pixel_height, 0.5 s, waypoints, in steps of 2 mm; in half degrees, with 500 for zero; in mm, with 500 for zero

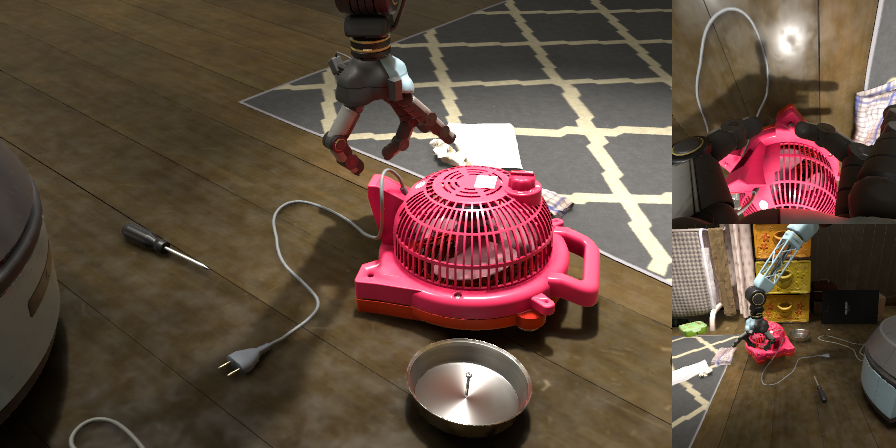R 70 581 1118, 8 100 -3, 83 -5 56, 39, tips 0 -39 164, 30 125 157, 0 24 160, -30 125 157. Camera 707, 1 53 85, 100 -1 0

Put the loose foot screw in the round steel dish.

R399181049500505497484t500514494i500500500m500497500r500499500
